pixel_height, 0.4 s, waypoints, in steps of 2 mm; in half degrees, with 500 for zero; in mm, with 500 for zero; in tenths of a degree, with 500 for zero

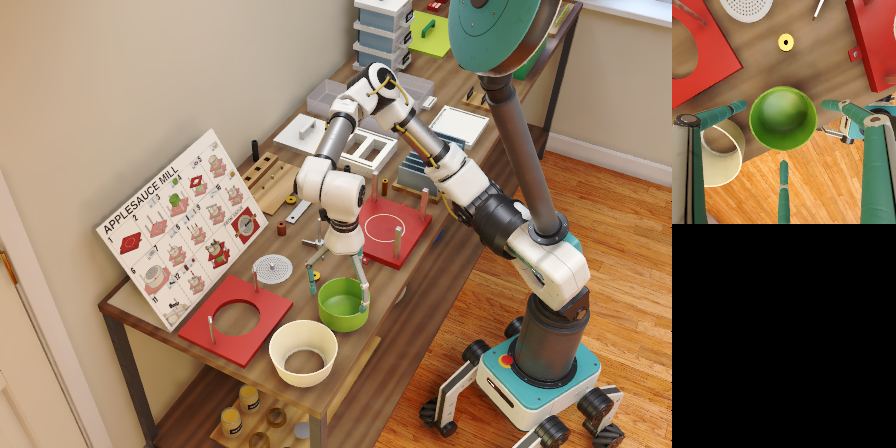R 23 1242 1097, 1 100 0, 100 -1 6, 127, tips 0 -70 200, 61 35 200, -61 35 200. Base. Camera 2119, 0 69 73, 100 0 0

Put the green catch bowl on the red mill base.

R343290435500500500501t500501500i500500500m500500500 B500500500
